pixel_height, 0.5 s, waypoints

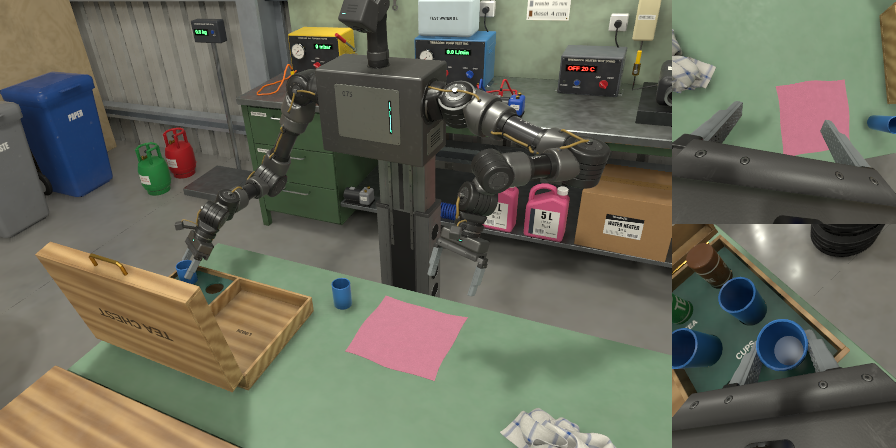R -585 1022 1452, -55 77 -31, -49 0 87, 56. L 203 844 1071, -32 90 -29, -67 0 74, 110. Base. Camera 1102, -5 52 85, 100 9 0

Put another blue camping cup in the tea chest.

R186273065500500500494 L451280257 B500500500
